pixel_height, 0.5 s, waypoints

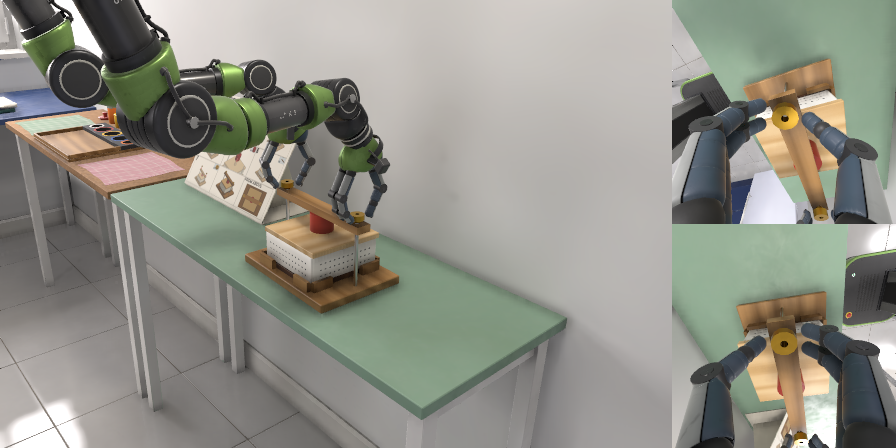R 48 446 1117, -3 100 -2, -82 -3 -58, 38, tips 0 -29 146, 12 27 146, -12 27 147. L -105 446 1310, -3 100 -1, 96 3 26, 39, tips 0 29 146, 12 -27 147, -12 -27 146. Base. Camera 631, 0 39 92, 100 -1 0

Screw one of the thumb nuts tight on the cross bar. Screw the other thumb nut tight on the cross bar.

R357212184500504500482t500511500i500490500m500490500 L286179183500504500483t500490500i500511500m500510501 B500500500
